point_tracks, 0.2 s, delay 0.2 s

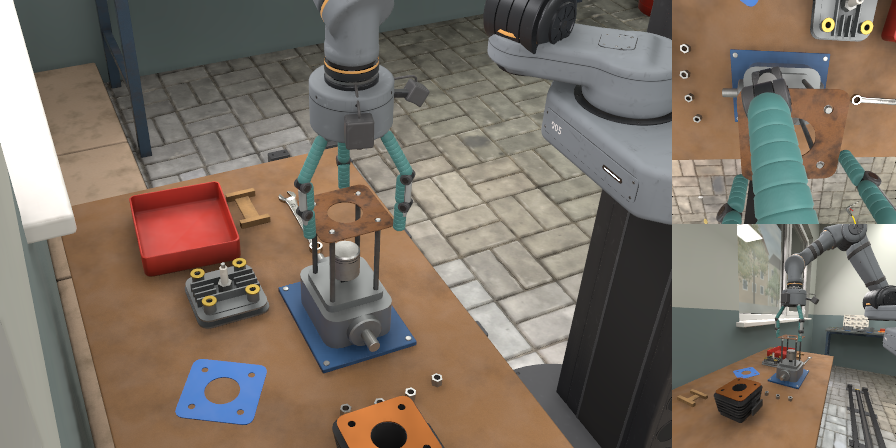R 20 -13 1115, 1 79 61, -92 -23 31, 117. Base. Camera 852, 0 -80 -61
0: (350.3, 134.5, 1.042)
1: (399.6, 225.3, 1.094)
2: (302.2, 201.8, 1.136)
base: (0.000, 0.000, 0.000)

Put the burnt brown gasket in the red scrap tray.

0: (329.7, 109.3, 1.042)
1: (374.3, 200.3, 1.096)
2: (288.4, 179.7, 1.134)
